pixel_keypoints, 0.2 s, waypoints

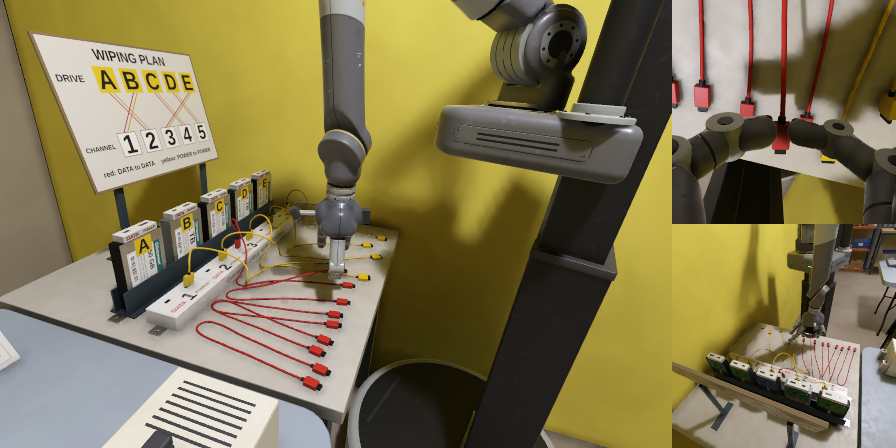R -5 101 753, -8 89 44, -2 -45 89, 7, tips 0 -18 158, 30 110 169, 0 13 160, -30 106 170. Base. Camera 454, 8 -92 -39

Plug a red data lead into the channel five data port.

R499478508496553512494546502t500510494i500503498m500485491r500497502 B500500500
